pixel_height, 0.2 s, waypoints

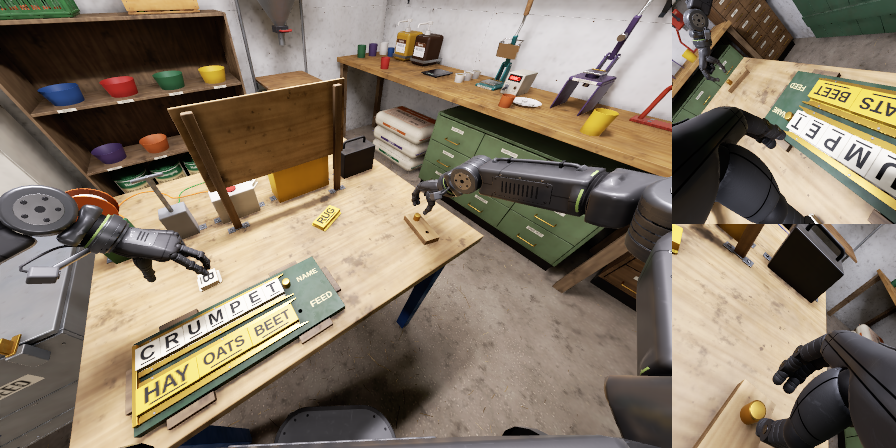R 263 464 515, 0 100 0, -35 0 94, 32, tips 13 17 104, 20 61 105, 5 62 106, -8 34 55, -18 32 50. L -314 391 237, 1 100 0, -98 1 -21, 81, tips 13 11 103, 20 -89 104, 6 -90 105, -8 -34 55, -17 -33 50. Base. Camera 541, 0 72 69, 100 0 0

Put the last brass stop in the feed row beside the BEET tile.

R419209061500500500499t500500500i501500500m500499500r500499498l500500500 L177272149500500500499t500500500i500500500m500500500l500500500 B500500500
